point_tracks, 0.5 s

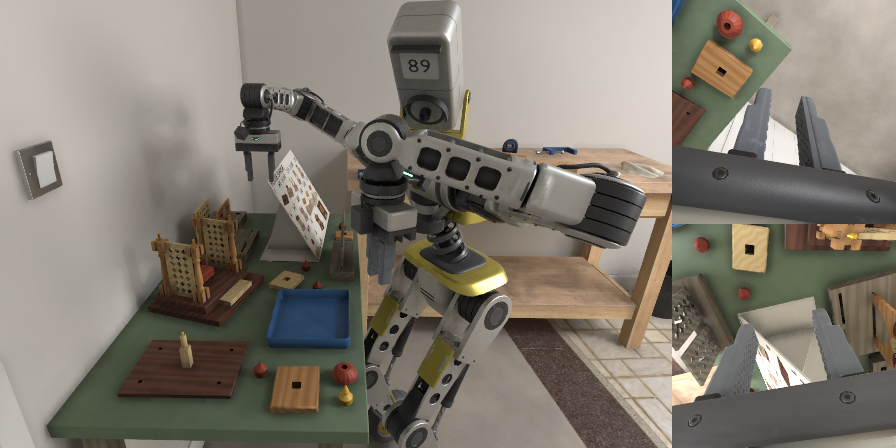R -202 -128 1137, 0 92 40, -100 -3 7, 46. L 68 75 664, 0 92 39, 44 35 -83, 22. Base. Camera 633, 0 -92 -39
0: (256.7, 130.6, 1.089)
1: (272.2, 175.7, 1.135)
2: (247.8, 175.2, 1.139)
10: (381.7, 198.5, 0.618)
11: (385.7, 276.8, 0.647)
12: (371.7, 265.0, 0.682)
base: (0.000, 0.000, 0.000)

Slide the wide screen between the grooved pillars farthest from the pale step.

0: (257.2, 130.4, 1.091)
1: (272.6, 175.5, 1.136)
2: (248.3, 175.0, 1.141)
10: (381.1, 198.1, 0.619)
11: (385.2, 276.4, 0.647)
12: (371.2, 264.6, 0.682)
base: (0.008, 0.000, 0.012)
